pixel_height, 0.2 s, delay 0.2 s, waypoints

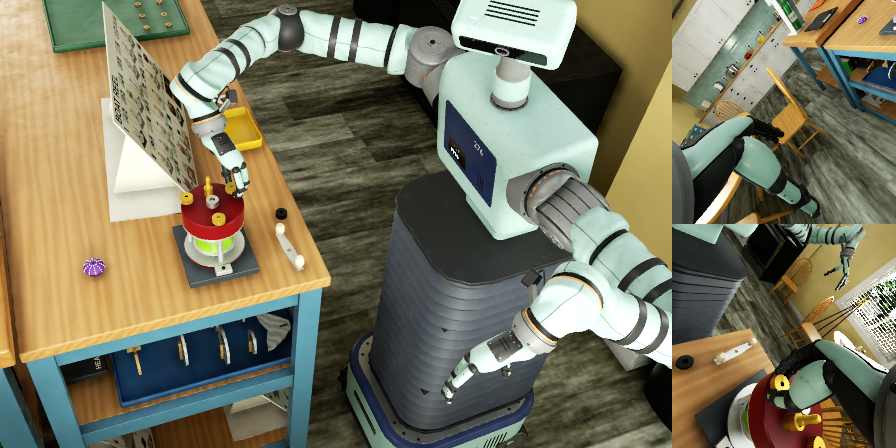R -122 1031 1060, 0 100 0, 61 0 -79, 21, tips 13 25 104, 20 58 105, 5 61 105. L 278 940 585, 0 100 0, 92 0 39, 81, tips 13 10 103, 18 -89 104, 3 -90 105. Base. Camera 1188, 6 73 68, 100 -8 0

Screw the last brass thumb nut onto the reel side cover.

R232184157501545501479t502526490i499487497m499487496 L477381249 B500500500
